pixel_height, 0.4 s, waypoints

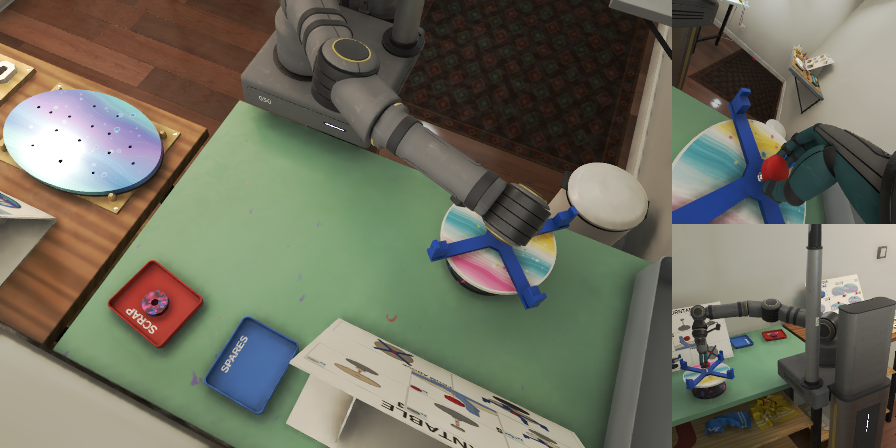R 307 719 387, 0 100 1, 72 0 70, 28, tips 13 19 104, 18 60 105, 4 58 105. Base. Camera 851, 3 88 47, 100 -3 0

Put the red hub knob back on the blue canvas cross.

R505229122499499501485t502520494i499486496m500492497 B500500500
